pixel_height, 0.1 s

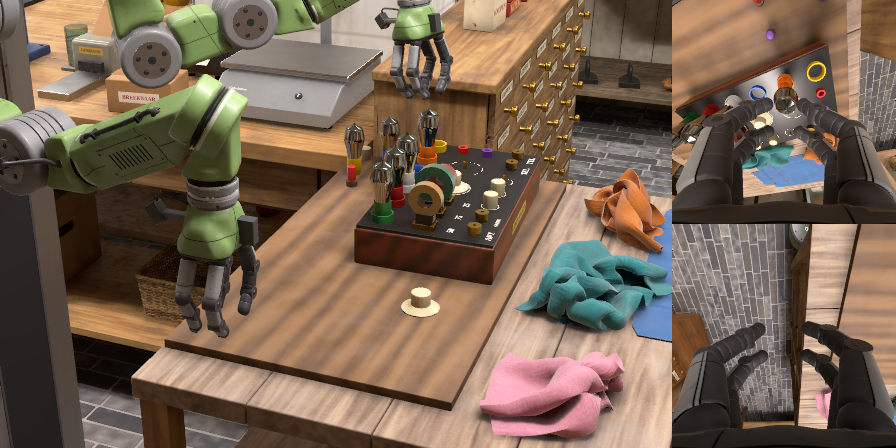R -143 652 1126, 0 100 0, 37 0 93, 40, tips 18 -28 146, 18 28 146, -18 28 146, -18 -28 146. L 155 598 1822, 13 99 -11, 69 -1 72, 25, tips 19 21 147, 18 -20 146, -18 -19 146, -18 20 146. Base. Camera 821, 0 43 90, 100 0 0

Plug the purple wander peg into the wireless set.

R219312169500500500501t500500500i500500500m500500500r500500500 L405097201498475499503t500501500i500498501m500498501r500502501 B500500500
